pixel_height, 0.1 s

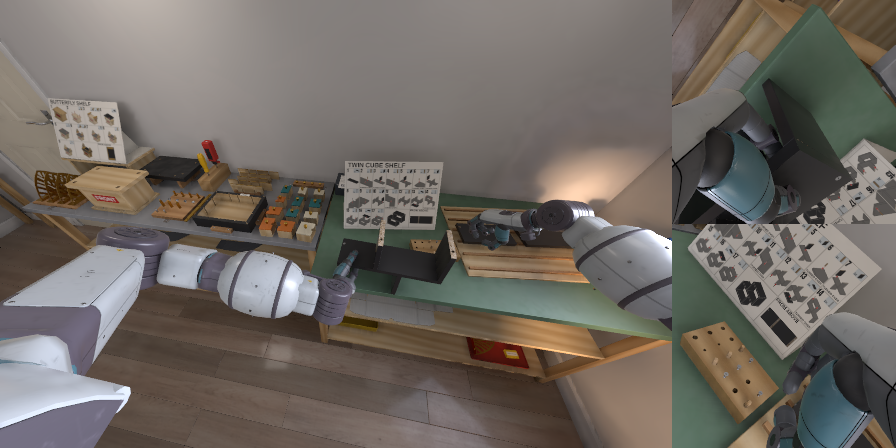R 514 607 525, -1 100 4, -40 -4 92, 6, tips 24 39 133, 27 76 135, 8 55 93. L 61 630 462, 42 0 91, 1 -100 0, 10, tips 21 -40 154, 30 -70 155, 5 -70 155. Base. Camera 754, 0 71 71, 100 0 0

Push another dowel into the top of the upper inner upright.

R462240129501490501502t500497499i500499500m500500501 L353257125500500500490t501483495i499509497m501506497 B500500500
